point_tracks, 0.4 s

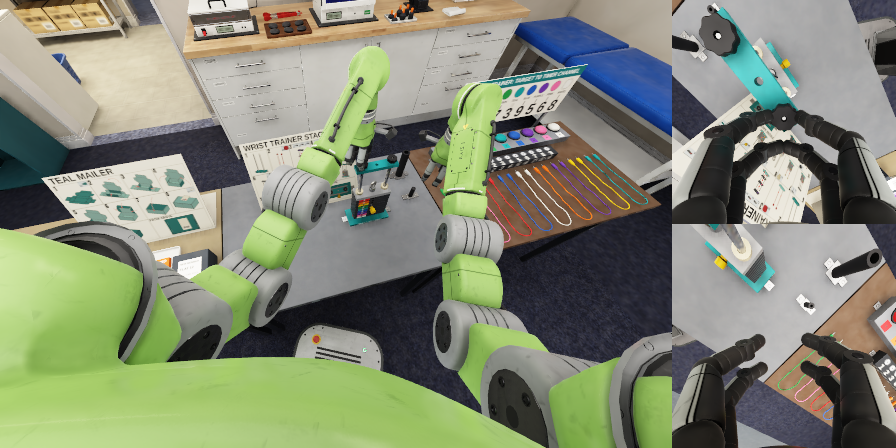R 314 -162 723, 2 40 92, 50 -80 34, 40, tips 19 -28 147, 18 28 147, -18 28 147, -18 -28 146. L 67 -191 685, 0 50 87, -38 80 -46, 21, tips 18 18 146, 18 -19 146, -18 -5 141, -18 5 141. Base. Camera 809, 0 -50 -87
0: (448.8, 146.2, 0.613)
1: (429.0, 179.5, 0.713)
2: (435.5, 166.1, 0.733)
3: (0.019, -0.028, 0.147)
4: (0.018, 0.028, 0.147)
5: (-0.018, 0.028, 0.147)
6: (-0.018, -0.028, 0.146)
10: (360.8, 126.2, 0.581)
11: (354.7, 165.0, 0.675)
12: (359.2, 156.0, 0.694)
13: (0.018, 0.018, 0.146)
14: (0.018, -0.019, 0.146)
15: (-0.018, -0.005, 0.141)
16: (-0.018, 0.005, 0.141)
base: (0.000, 0.000, 0.000)

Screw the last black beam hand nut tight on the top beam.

0: (448.7, 146.2, 0.613)
1: (429.0, 179.5, 0.713)
2: (435.5, 166.1, 0.733)
3: (0.018, -0.029, 0.146)
4: (0.018, 0.027, 0.147)
5: (-0.018, 0.028, 0.146)
10: (362.4, 124.4, 0.584)
11: (355.3, 160.9, 0.683)
12: (361.3, 156.7, 0.692)
13: (0.018, -0.013, 0.129)
14: (0.018, 0.022, 0.121)
15: (-0.018, 0.019, 0.125)
16: (-0.018, -0.019, 0.125)
